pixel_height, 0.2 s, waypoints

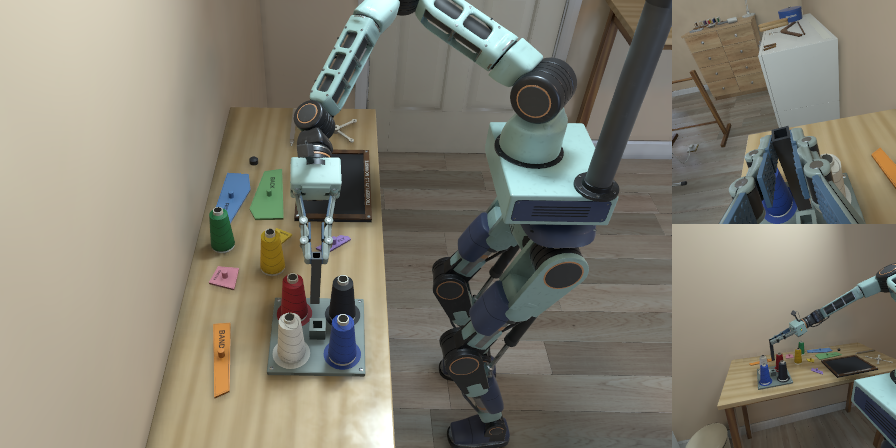R -29 828 833, 3 39 -92, -100 -4 -5, 17. Base. Camera 1057, 1 67 74, 100 -1 0

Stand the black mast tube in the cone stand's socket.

R316265192494506494483
